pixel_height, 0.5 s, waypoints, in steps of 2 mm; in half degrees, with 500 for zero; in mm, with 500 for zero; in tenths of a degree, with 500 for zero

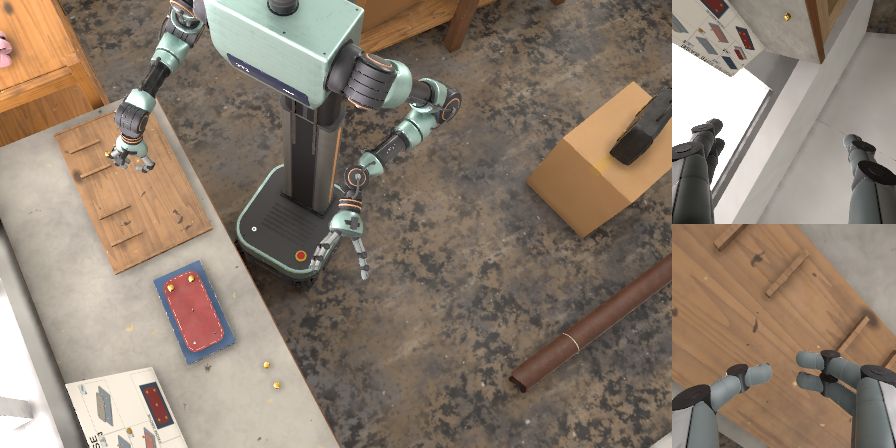R -522 1591 796, -22 96 -17, -95 -17 27, 22, tips 0 -20 129, 12 19 131, -12 19 131. L 105 1367 415, -13 23 -96, 89 45 -2, 126, tips 0 75 145, 12 -74 147, -12 -74 147. Base. Camera 2539, 6 93 36, 100 -7 0

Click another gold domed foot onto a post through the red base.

R109142464522455513501t500500500i500500500m500500500 L340268586
